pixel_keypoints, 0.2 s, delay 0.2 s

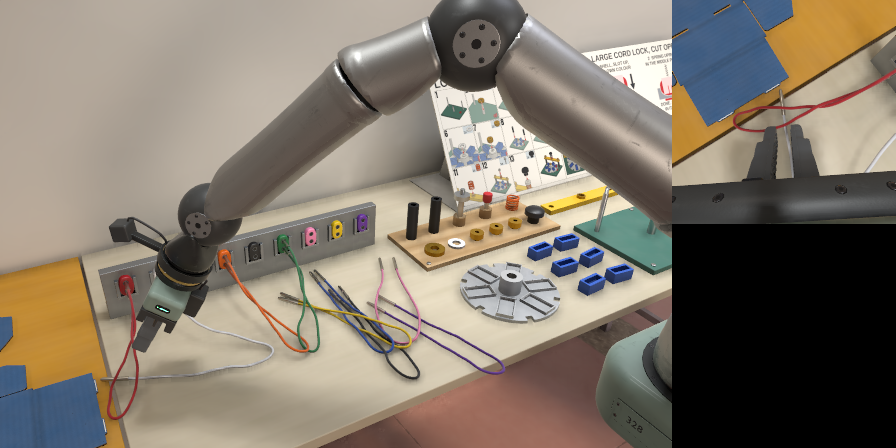R -265 156 796, -50 75 43, 0 -49 87, 13. Camera 606, 0 -87 -49

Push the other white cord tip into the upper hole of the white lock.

R352627543317728539322703537
